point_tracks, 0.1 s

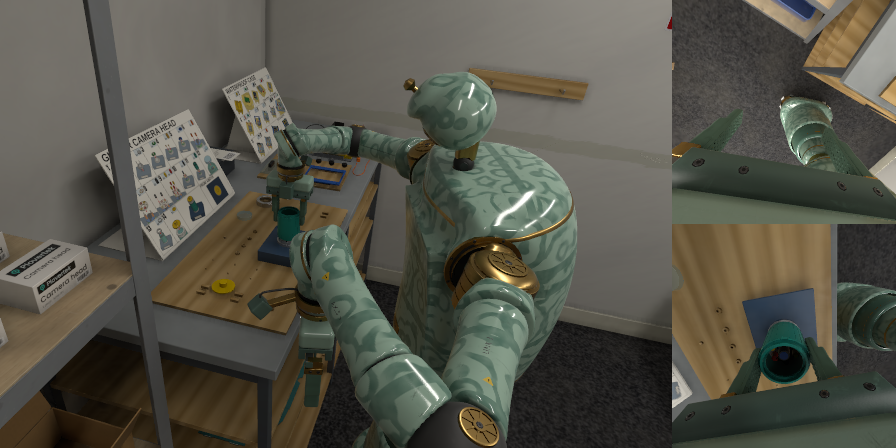R -122 -16 1241, -8 86 50, 98 16 -13, 58. L -36 224 741, -8 86 50, -1 -50 87, 110. Base. Camera 1586, 8 -86 -50
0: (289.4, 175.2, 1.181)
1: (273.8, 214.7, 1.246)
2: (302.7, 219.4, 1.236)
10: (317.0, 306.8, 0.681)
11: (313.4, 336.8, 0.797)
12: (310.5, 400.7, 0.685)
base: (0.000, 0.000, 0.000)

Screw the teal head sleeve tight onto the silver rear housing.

0: (289.2, 175.9, 1.182)
1: (275.5, 215.7, 1.246)
2: (300.6, 219.8, 1.237)
